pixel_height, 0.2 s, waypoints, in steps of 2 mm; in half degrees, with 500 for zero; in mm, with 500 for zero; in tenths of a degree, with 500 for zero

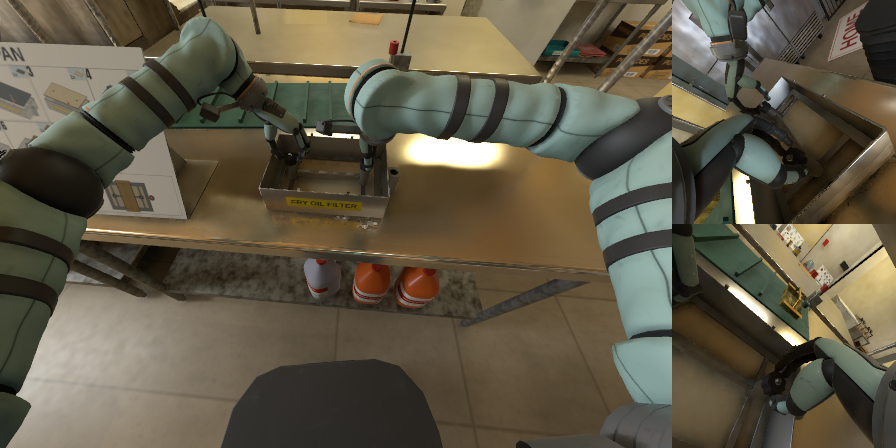R 72 324 388, 0 100 0, 27 0 96, 29, tips 5 19 103, 21 60 105, 5 60 105. L -97 323 403, 1 100 1, -99 1 12, 30, tips 19 -18 104, 21 -61 106, 3 -58 105. Base. Camera 1286, 1 83 56, 100 -1 0

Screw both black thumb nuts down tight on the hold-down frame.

R368152490500500500508t506495501i499504500m500503500 L288147490500500500507t496504500i499497500m502495500 B500500500
